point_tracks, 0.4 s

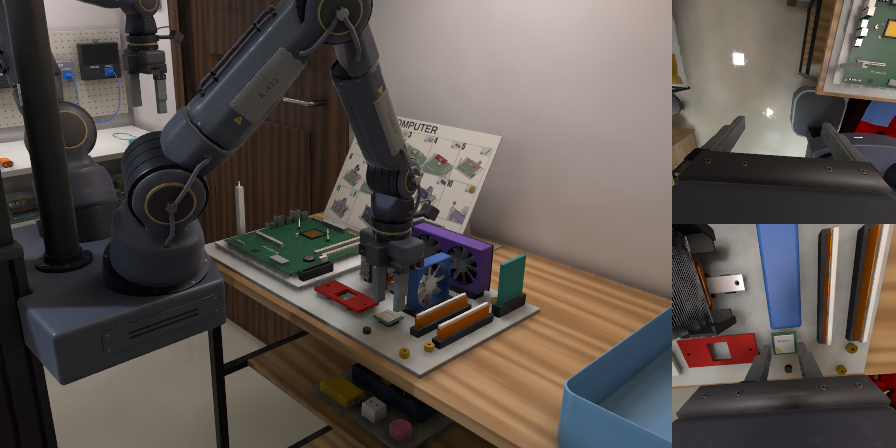R 92 131 1108, 0 94 34, 65 26 -71, 37. L -424 -271 1446, 0 94 34, 67 26 -70, 110. Base. Camera 1315, 0 -94 -34
0: (390.4, 233.9, 1.067)
1: (376.7, 292.8, 1.129)
2: (400.1, 304.1, 1.088)
10: (142.7, 48.8, 1.405)
11: (161.9, 107.2, 1.401)
12: (135.1, 100.0, 1.492)
base: (0.000, 0.000, 0.000)

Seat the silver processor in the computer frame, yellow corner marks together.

0: (389.6, 246.2, 1.074)
1: (376.0, 304.1, 1.135)
2: (399.2, 315.8, 1.094)
10: (142.7, 48.9, 1.405)
11: (161.9, 107.2, 1.401)
12: (135.2, 100.1, 1.492)
